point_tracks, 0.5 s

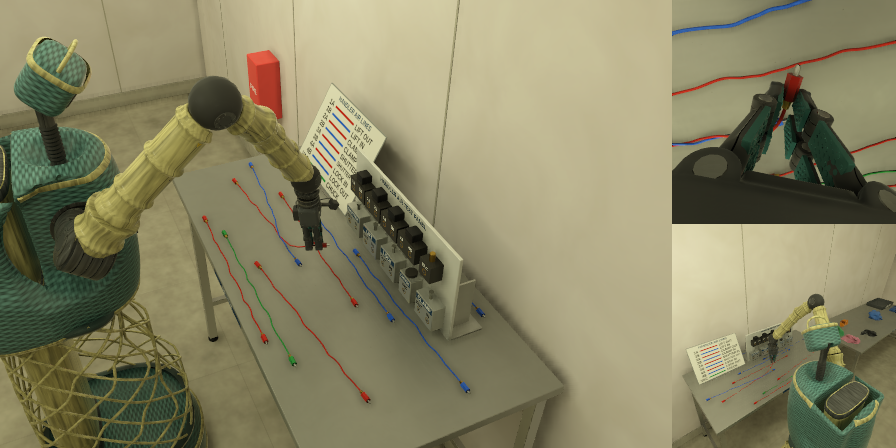R -66 56 2016, 8 79 60, -8 61 -79, 13. Base. Camera 1368, 0 -79 -61
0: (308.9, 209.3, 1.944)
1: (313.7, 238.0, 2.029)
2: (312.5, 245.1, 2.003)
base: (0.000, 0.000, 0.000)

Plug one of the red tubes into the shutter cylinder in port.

0: (321.5, 205.0, 1.988)
1: (325.3, 233.5, 2.072)
2: (327.5, 237.3, 2.058)
